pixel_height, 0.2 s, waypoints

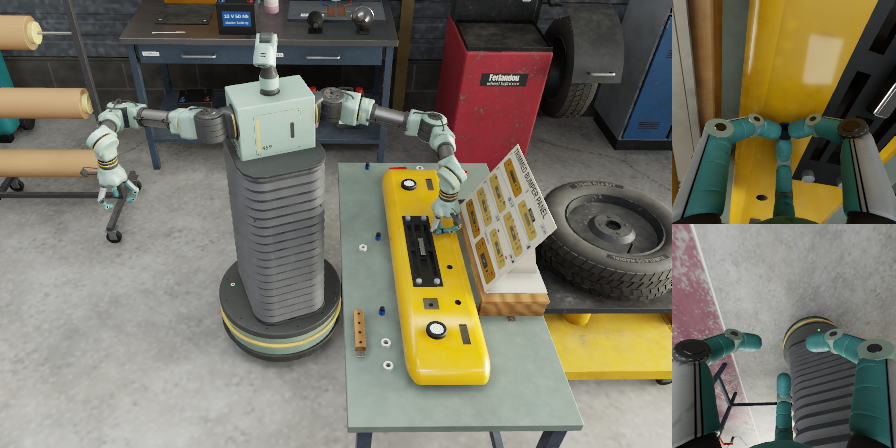R -715 1254 1571, 0 100 0, 52 0 86, 54, tips 0 -35 136, 30 17 136, -30 17 136. L 384 1316 1507, 0 100 0, -69 0 -72, 9, tips 0 14 132, 11 -6 132, -10 -6 132. Base. Camera 1382, 1 65 76, 100 -2 0

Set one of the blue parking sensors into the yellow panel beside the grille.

R118200128500500500501t500499500i500500500m500500500 L440230068500500500491t500496498i494503496m506504496 B500500500
